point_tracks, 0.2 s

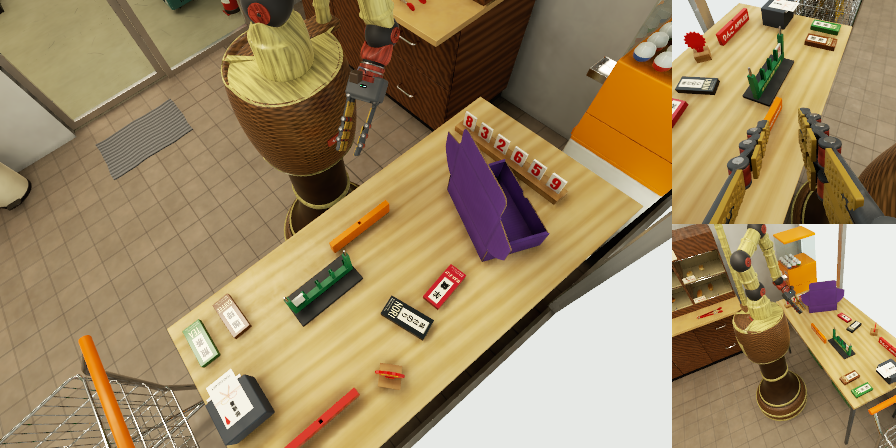R 39 -208 993, -26 91 33, -88 -36 31, 34. Base. Camera 1870, -14 -45 -88
0: (362.4, 98.5, 0.953)
1: (358.7, 147.6, 0.984)
2: (340.6, 141.6, 1.001)
base: (0.000, 0.000, 0.000)

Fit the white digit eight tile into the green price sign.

0: (377.1, 92.4, 0.975)
1: (378.5, 140.6, 1.006)
2: (359.4, 137.1, 1.020)
